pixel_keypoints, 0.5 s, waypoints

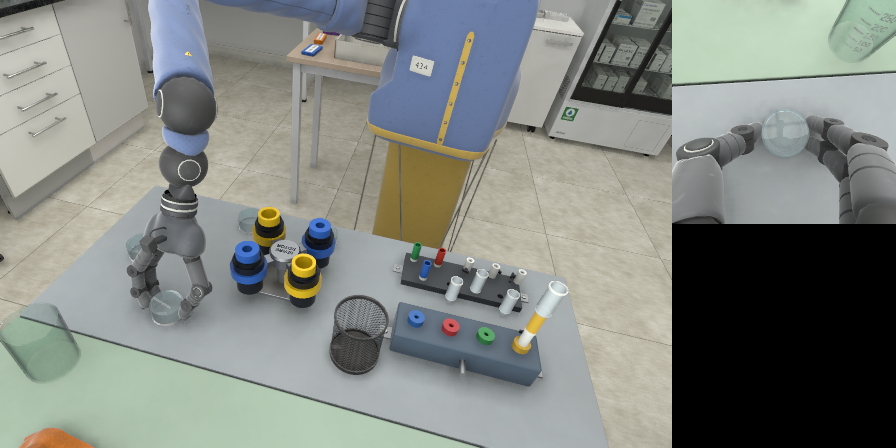R -312 144 766, -22 92 31, -93 -30 22, 51, tips 0 -37 177, 15 37 178, -15 37 178. Base. Camera 1549, 9 -76 -64

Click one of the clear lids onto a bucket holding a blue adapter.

R338521491345617494319601489t500526492i500479495m500480495 B500500500
